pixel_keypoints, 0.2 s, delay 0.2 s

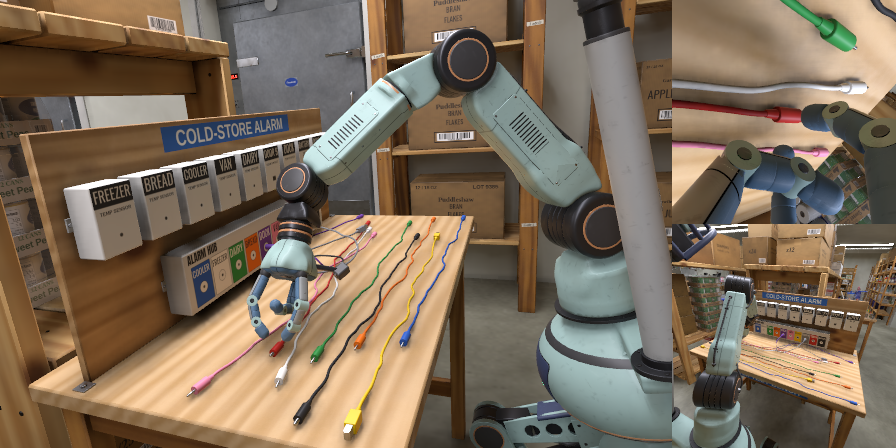R -92 174 714, -13 94 -31, -34 -33 -88, 33, tips 0 29 102, 20 11 147, -20 11 147. Base. Camera 371, -8 -96 -26

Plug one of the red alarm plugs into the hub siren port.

R456566507451675507436670507t500500500i500500500m500500500
